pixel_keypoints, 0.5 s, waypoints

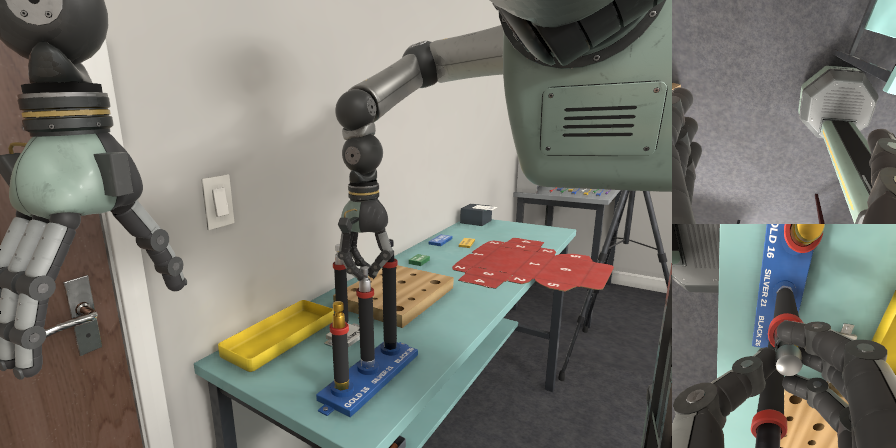R 61 92 880, 5 96 26, -92 -6 40, 14, tips 0 -13 144, 23 5 144, 0 19 148, -23 5 143. L -199 70 376, 4 97 26, 48 -24 84, 126, tips 0 76 145, 23 -74 147, 0 -74 147, -23 -74 147. Base. Camera 524, -4 -97 -26

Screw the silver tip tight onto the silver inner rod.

R527480503539565510519566496t500496499i500505500m500505499r500505500 L243413502338577501177681502 B500501500
